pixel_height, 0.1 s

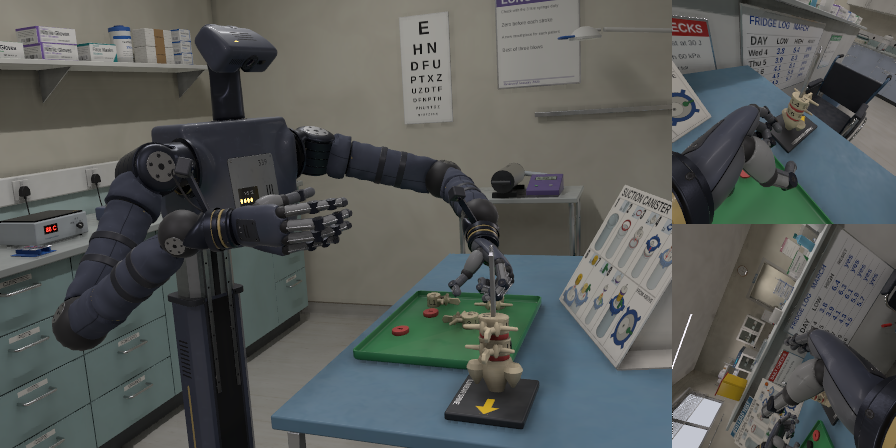R -29 138 1009, 90 -17 40, 42 9 -90, 96, tips 15 -12 123, 21 106 124, 4 106 125, -13 107 122, -28 104 102. L 215 361 1200, -59 65 -47, -62 0 78, 33, tips 15 -13 113, 15 -79 113, 6 -43 74, -10 -40 66, -21 -39 59. Camera 492, -1 17 99, 100 7 0

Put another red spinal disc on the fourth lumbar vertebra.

R322199353 L458300118500523501493t500493499i501506498m500500497r500500497l500500498
